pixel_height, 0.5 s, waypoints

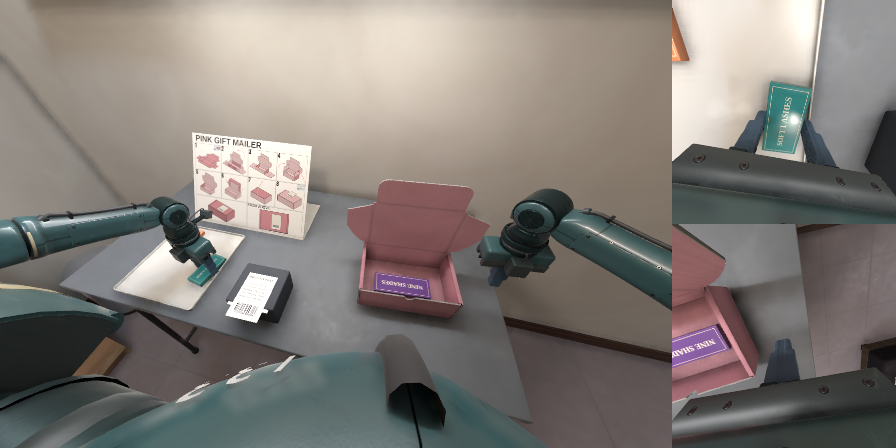R 366 452 282, 10 99 -2, 97 -10 -23, 0. L -376 541 381, 1 100 -1, 89 -1 -45, 49. Base. Head 14 44. Camera 564, 0 69 72, 100 0 0

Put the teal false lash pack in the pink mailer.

R494279112500500500501 L220252100500520501491 E499500
